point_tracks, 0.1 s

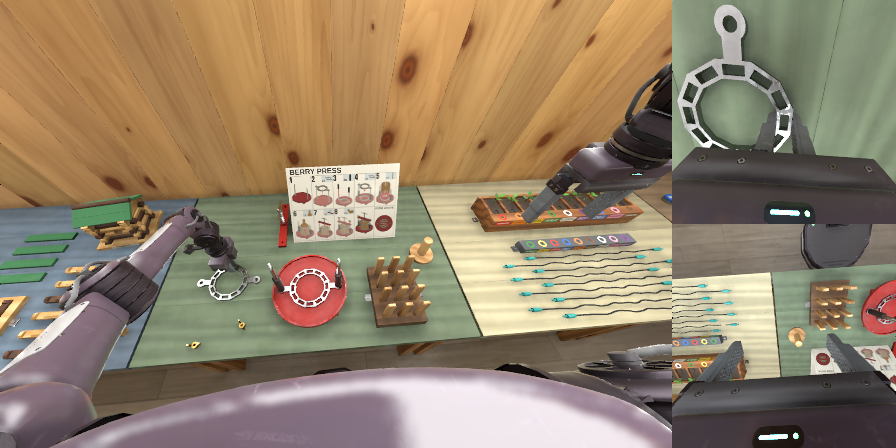R 407 -21 403, 0 62 78, -99 8 -7, 110. L -392 160 846, 0 62 79, -6 -79 61, 18. Base. Camera 777, 0 -62 -79
0: (630.0, 154.0, 0.309)
1: (594.2, 208.6, 0.407)
2: (527.1, 214.2, 0.399)
10: (218.1, 248.7, 0.752)
11: (232.4, 260.8, 0.858)
12: (230.1, 270.0, 0.834)
base: (0.000, 0.000, 0.000)

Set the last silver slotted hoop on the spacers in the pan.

0: (629.5, 153.6, 0.309)
1: (594.0, 208.4, 0.408)
2: (526.9, 214.0, 0.399)
10: (218.1, 248.4, 0.751)
11: (231.8, 262.8, 0.851)
12: (230.6, 267.6, 0.839)
